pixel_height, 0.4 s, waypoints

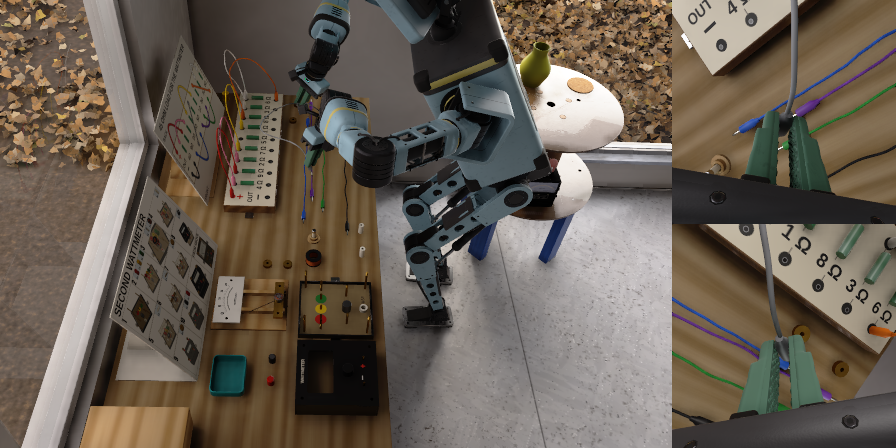R -56 1298 1700, -34 94 7, -71 -30 64, 10. L -16 1288 1411, -31 95 -8, 70 28 66, 10. Base. Camera 1420, 3 74 67, 100 -4 0

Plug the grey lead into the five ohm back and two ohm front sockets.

R270111116458535533490 L282156138540468535490
